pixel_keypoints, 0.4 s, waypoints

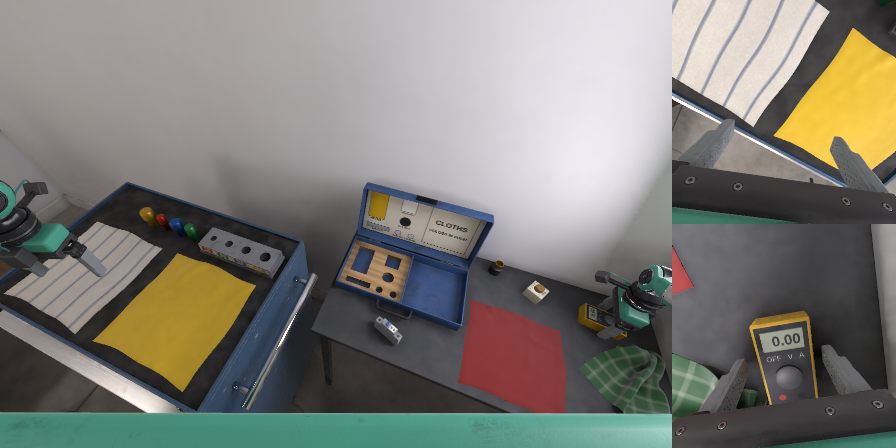R 763 275 818, 0 66 75, 51 -65 57, 84. L -543 94 585, 0 65 76, 100 0 0, 110. Base. Head 0 49. Camera 828, 0 -65 -76

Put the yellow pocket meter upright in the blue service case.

R797614501765650525764634477 L186512500266567500203567500 B500500500 E501500
